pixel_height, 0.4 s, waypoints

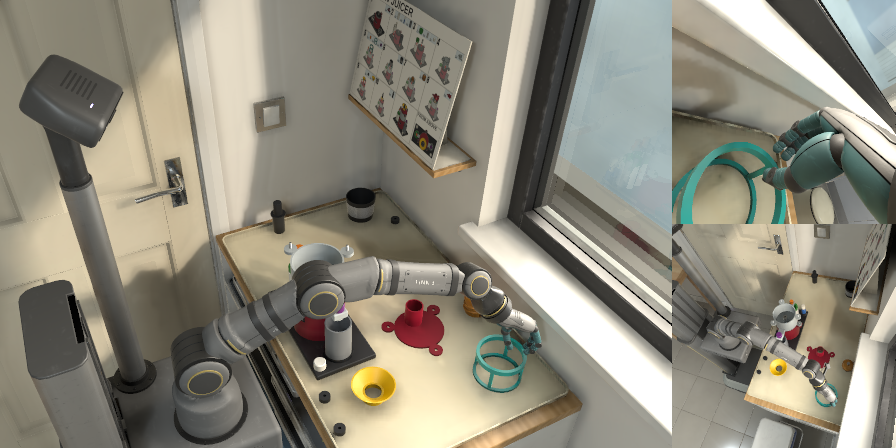R 385 1073 933, 8 100 -2, 98 -8 -21, 20, tips 12 23 105, 18 55 105, 3 56 105. Base. Camera 1177, 0 62 78, 100 0 0

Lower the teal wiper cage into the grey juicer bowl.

R526348096500503499501t500500500i500501500m499500500 B500500500
